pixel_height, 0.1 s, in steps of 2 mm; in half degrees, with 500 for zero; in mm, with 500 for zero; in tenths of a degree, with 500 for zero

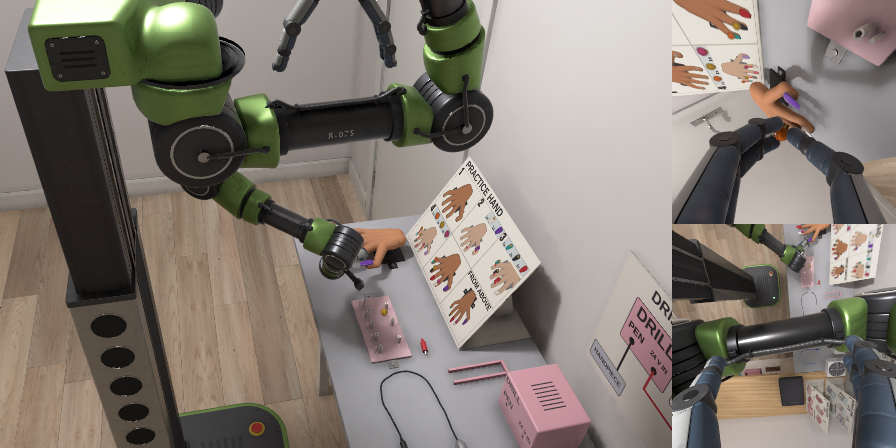R 12 393 806, 0 100 0, 98 0 22, 126, tips 0 -75 146, 12 74 147, -12 74 147. L 84 1125 1196, 38 55 74, -68 71 -17, 4, tips 0 11 145, 12 -10 147, -12 -11 147. Base. Camera 2021, 2 65 76, 100 -3 0

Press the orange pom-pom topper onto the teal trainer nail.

R334056814 L351248447513518505496t500493497i500506498m500505498 B500500500
